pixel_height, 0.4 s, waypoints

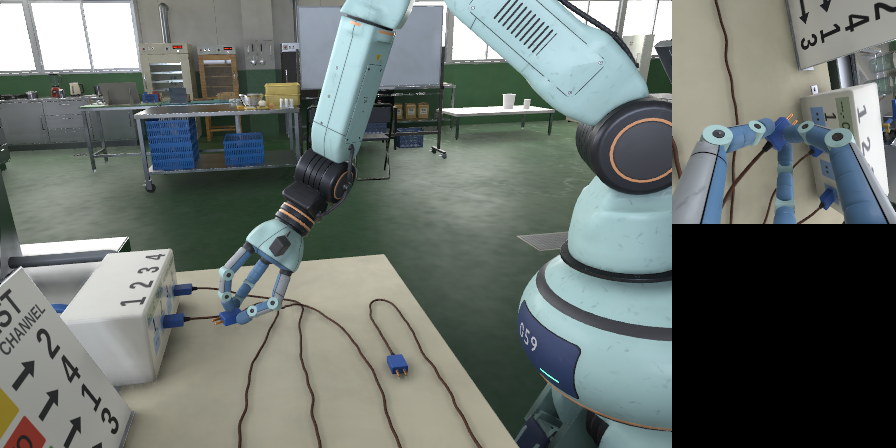R -163 352 642, -57 72 -40, -79 -33 52, 16, tips 0 -20 145, 6 4 140, -17 11 145. Base. Camera 445, -1 32 95, 100 2 0

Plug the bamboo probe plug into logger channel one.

R207315081500532501484t500512495i496498498m512485492
